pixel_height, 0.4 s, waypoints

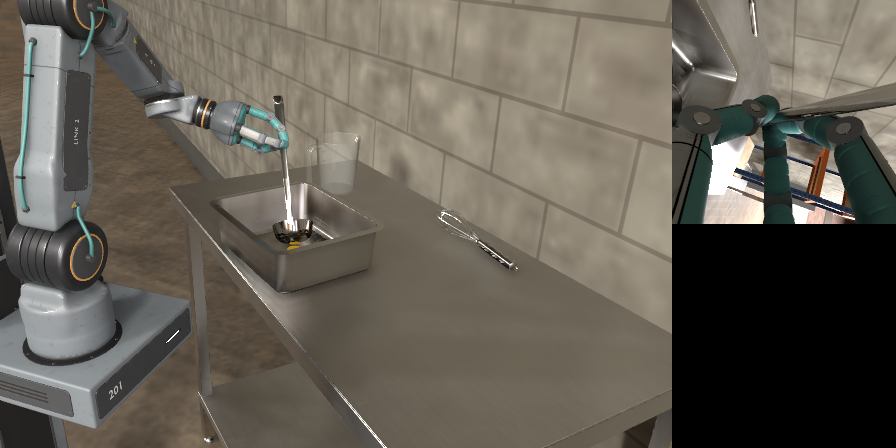R -100 356 1236, 96 29 -5, 25 -89 -39, 1, tips 0 -13 146, -2 2 143, -9 -3 145. Camera 604, 1 40 92, 100 -2 0

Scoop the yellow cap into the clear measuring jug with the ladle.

R284142241480472502539t498533474i488473481m537486464
